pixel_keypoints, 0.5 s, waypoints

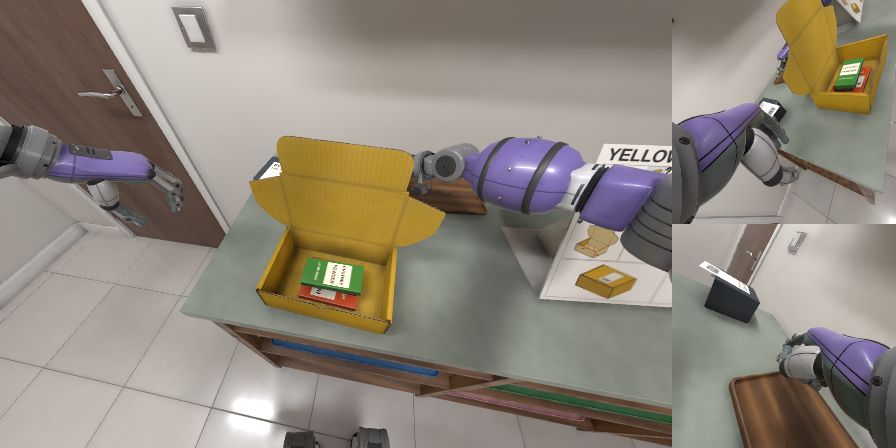R 122 -113 636, -21 42 88, -61 -76 21, 0, tips 33 79 95, 29 112 121, 5 40 65, -10 38 60. L -320 -21 401, 0 64 77, -76 49 -41, 39, tips 15 -20 124, 21 -74 125, 4 -74 125, -13 -75 122. Base. Head 0 50. Camera 1317, 0 -64 -77

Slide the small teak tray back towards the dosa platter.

R559420564t500499500i499497500m500500499r500500499 L269393501301494498341469503t500500500m500501500r500500500 B500500500
